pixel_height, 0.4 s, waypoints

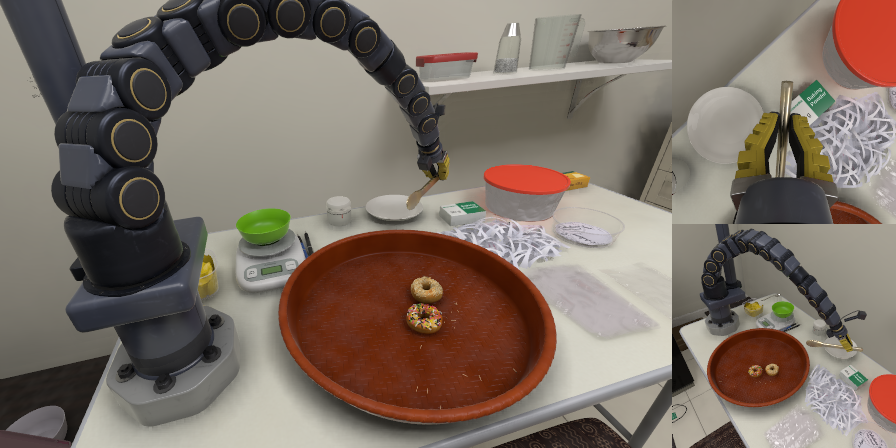R 218 269 726, 36 80 47, 81 -2 -59, 6. Camera 395, -3 47 88, 100 6 0

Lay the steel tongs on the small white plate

R404173092495483503501
